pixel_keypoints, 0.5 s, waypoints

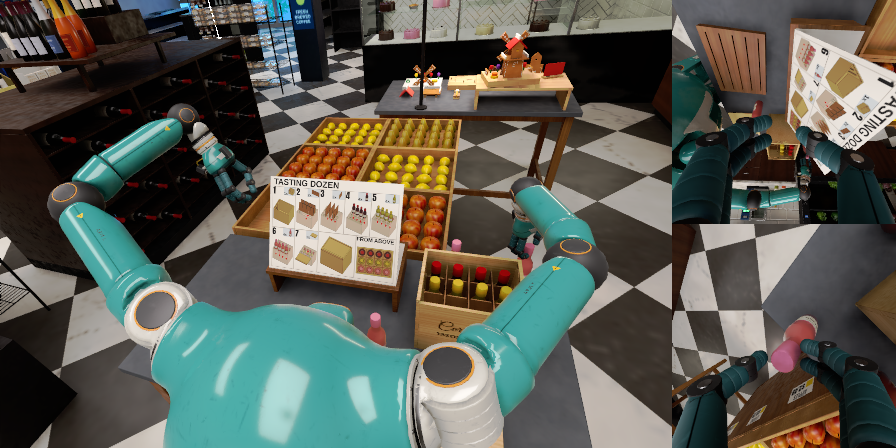R 561 66 995, 41 62 67, -79 60 -8, 35, tips 0 -27 145, 12 26 147, -12 25 147. L -237 -84 923, 56 73 39, 30 -62 72, 26, tips 0 22 146, 12 -21 147, -12 -21 147. Base. Camera 902, -11 -78 -61

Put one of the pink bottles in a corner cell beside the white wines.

R689494500696527499686539500t500507500i500492500m500492500 L381399501417444504407460498t500500500i500500500m500500500 B500500500
